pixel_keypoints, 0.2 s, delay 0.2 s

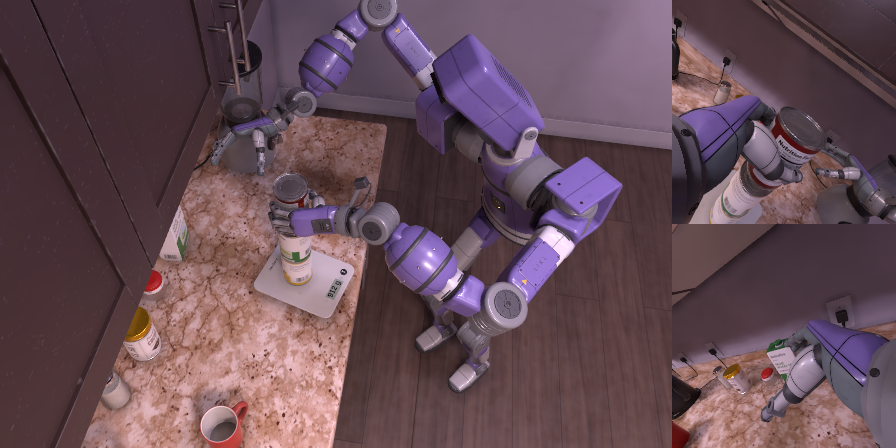R -239 -142 1497, -26 96 -9, -97 -26 5, 96, tips 15 -12 123, 22 105 124, 4 106 125, -12 107 122. L -98 -51 1340, -46 -41 78, 86 -41 30, 67, tips 15 -4 125, 20 -85 125, 4 -87 125, -13 -86 122. Camera 1377, 0 -59 -81

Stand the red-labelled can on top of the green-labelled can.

R415342500t500500500i500499501m500500500r500500500 L478499504468457503439477506t502456492i500525497m501515498r501507500
